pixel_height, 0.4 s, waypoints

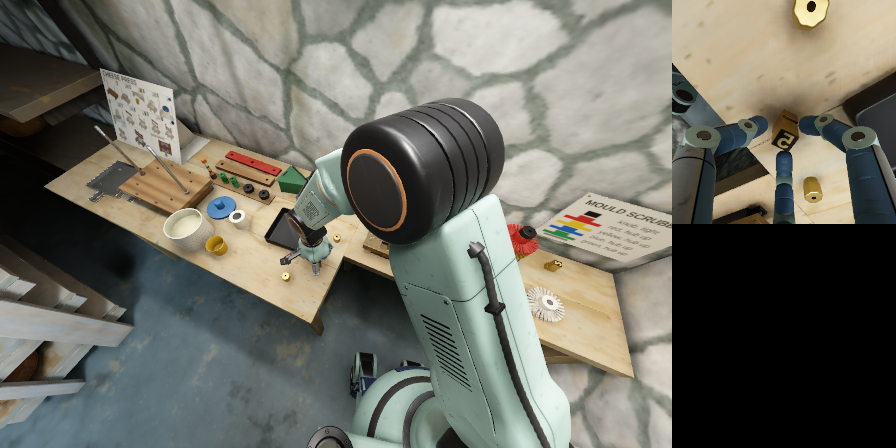R -63 677 291, 0 100 0, -9 0 100, 37, tips 0 -27 146, 22 13 147, -23 14 146. Base. Camera 717, 0 84 54, 100 0 0

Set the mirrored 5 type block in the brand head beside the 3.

R316261033500500500487t500506500i493496500m505497500 B500500500
